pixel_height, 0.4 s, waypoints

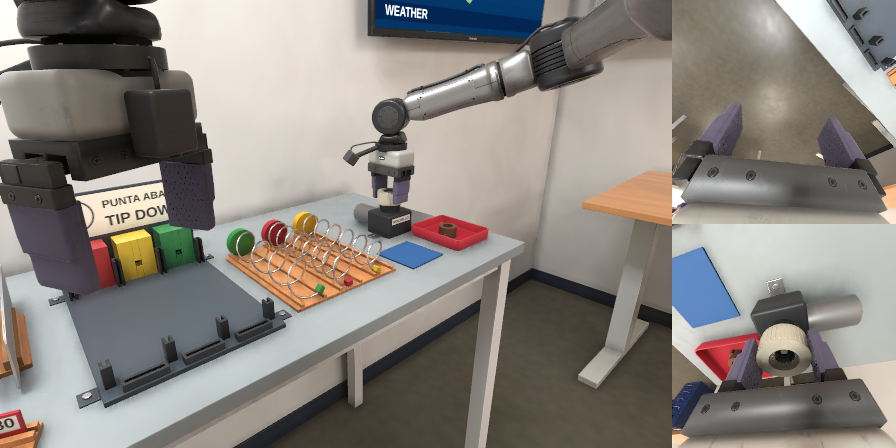R 117 252 890, 0 100 0, -60 0 80, 55. L -135 97 254, 0 100 0, 35 0 93, 94. Base. Camera 343, -1 34 94, 100 2 0

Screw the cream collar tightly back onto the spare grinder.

R389193091500590500515 L137235246 B500500500
